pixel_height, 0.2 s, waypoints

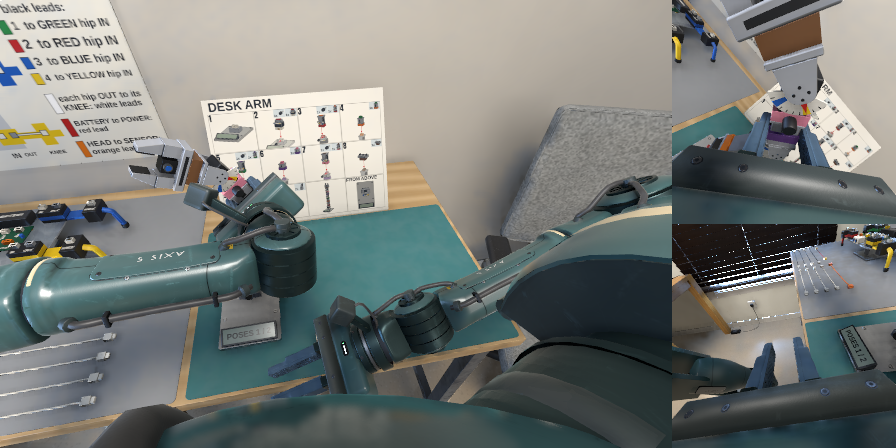R -75 451 143, -89 39 -23, -26 -2 96, 26. L -143 309 373, -44 29 85, 71 -46 53, 36. Base. Head -30 45. Camera 558, 0 71 71, 100 0 0

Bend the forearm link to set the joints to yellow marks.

R279384108500500500500 L233193259490518516464 B500500500 E501500
